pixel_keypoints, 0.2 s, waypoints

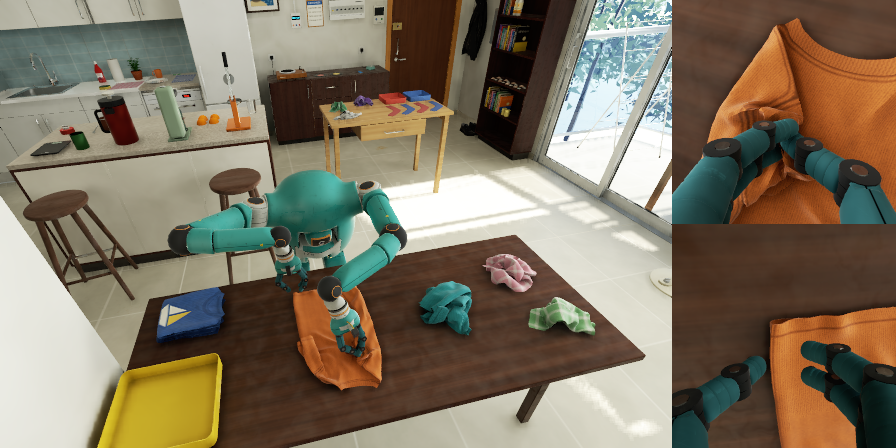R -151 229 1241, 13 80 59, 97 -22 9, 27, tips 0 -23 145, 12 21 147, -12 21 146. L 64 385 1047, 34 87 36, -86 44 -24, 0, tips 0 6 146, 12 3 145, -12 -7 148. Base. Camera 959, -5 -82 -58

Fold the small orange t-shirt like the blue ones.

R451557499450595499466589500t500500500i500501500m500500500 L506643504516691503521685503t500493496i500500499m500507496 B500500500
